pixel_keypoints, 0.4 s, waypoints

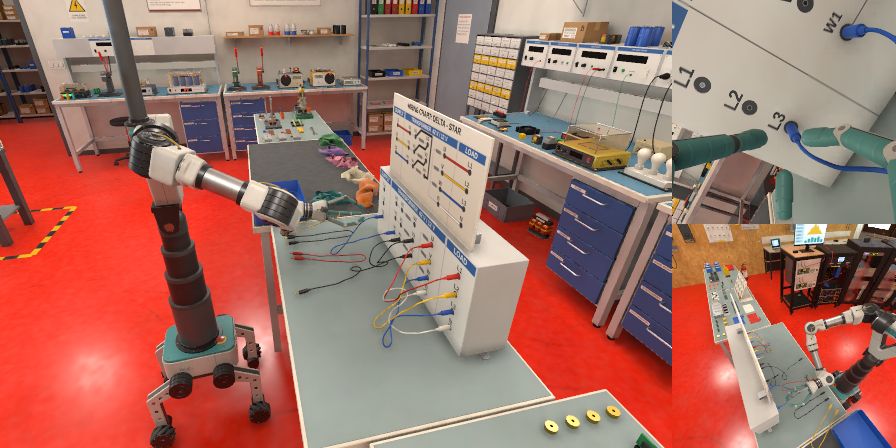R 99 -44 1520, 96 4 26, -16 88 45, 34, tips 0 -23 199, 20 12 199, -21 12 200. Base. Camera 1619, -1 -88 -48

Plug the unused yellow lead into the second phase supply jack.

R487437478512461495503471487t500500500i500500500m499500500
